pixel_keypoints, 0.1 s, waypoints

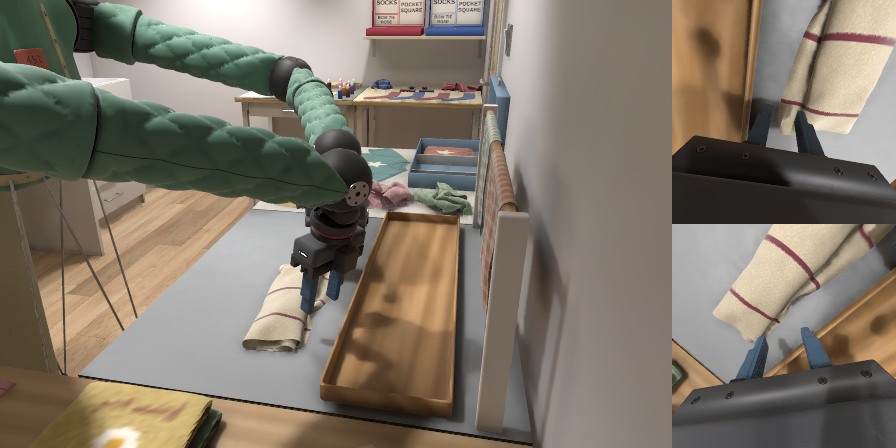R -24 117 851, -15 85 50, 68 -28 68, 47. L 3 69 1027, 1 93 36, -98 -7 20, 32. Base. Camera 494, -1 -93 -38

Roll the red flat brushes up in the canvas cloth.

R488510505469626491493594504 L500467500487554501514557501 B500500500
